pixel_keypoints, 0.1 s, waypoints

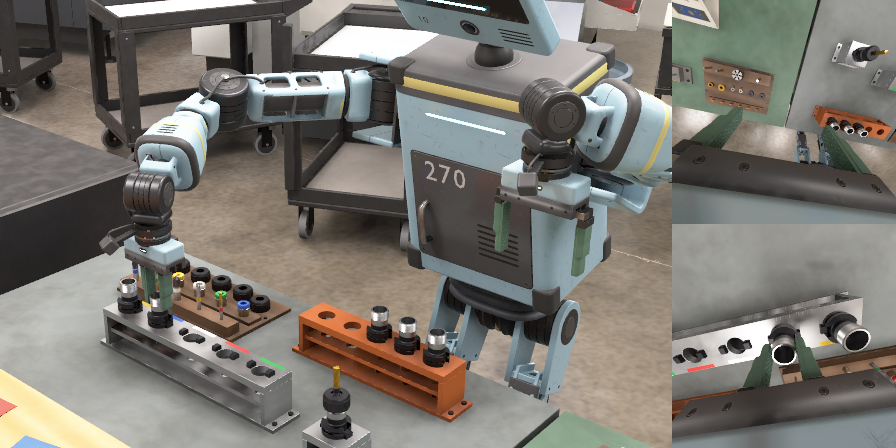R -321 136 1904, 1 91 41, -76 -26 59, 32. L 281 41 1458, 0 92 40, -76 -26 59, 110. Base. Camera 1021, 0 -92 -40

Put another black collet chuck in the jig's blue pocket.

R318523500334620498311604502 L708422500 B500500500
